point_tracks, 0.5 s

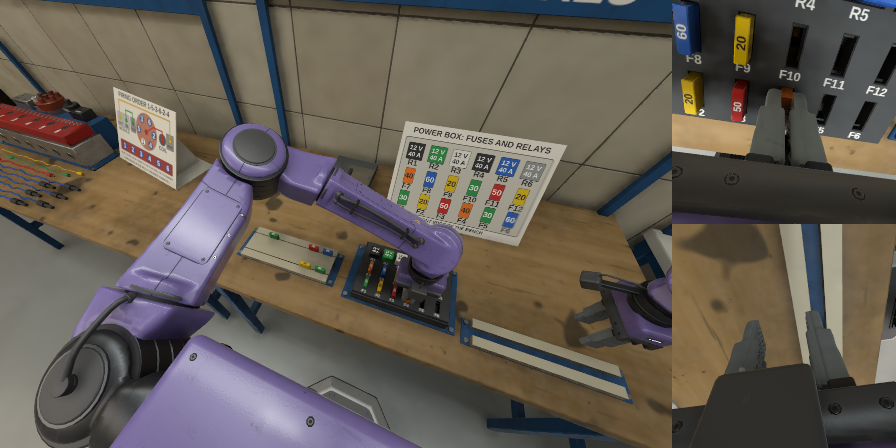R 508 213 481, 0 63 78, -34 73 -59, 38. L 179 174 586, 0 63 78, 94 27 -22, 8. Base. Head 22 51. Camera 623, 0 -63 -78
0: (648.5, 307.4, 0.388)
1: (583.9, 315.0, 0.498)
2: (592.1, 343.6, 0.464)
10: (422.0, 271.0, 0.492)
11: (413.9, 296.0, 0.583)
12: (402.5, 292.3, 0.589)
base: (0.000, 0.000, 0.000)
head: (0.392, 0.888)

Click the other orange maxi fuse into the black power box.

0: (648.3, 307.5, 0.388)
1: (583.9, 315.0, 0.499)
2: (592.1, 343.6, 0.464)
10: (422.6, 270.3, 0.490)
11: (417.3, 296.5, 0.579)
12: (400.1, 290.9, 0.588)
